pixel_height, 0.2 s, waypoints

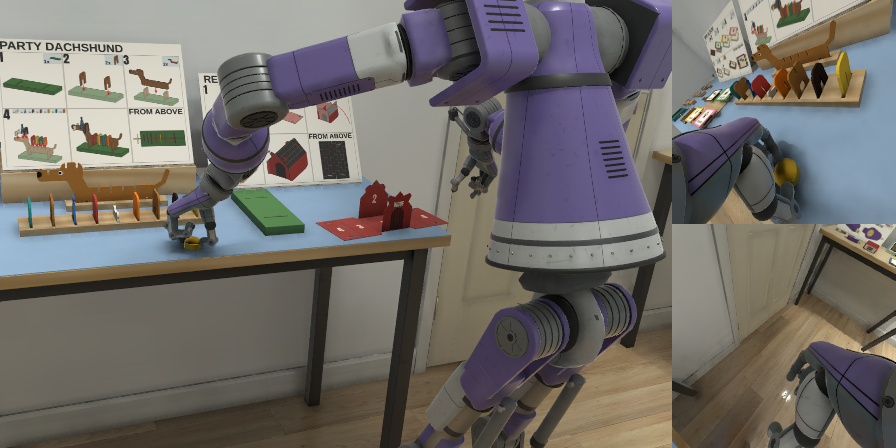R 364 529 1735, -38 92 -5, 75 34 57, 39, tips 15 9 116, 15 84 116, 6 43 74, -10 40 66. L -240 573 1363, 5 100 -1, 97 -5 -24, 18, tips 17 -23 106, 17 -69 108, 6 -44 74, -10 -40 66. Base. Camera 578, 3 34 94, 100 -9 0

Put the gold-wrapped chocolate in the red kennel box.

R462192049500500500501t500500500m500500500r500500500 L191247001500501500485t500497499i501506498m500500497r500500497 B500500500
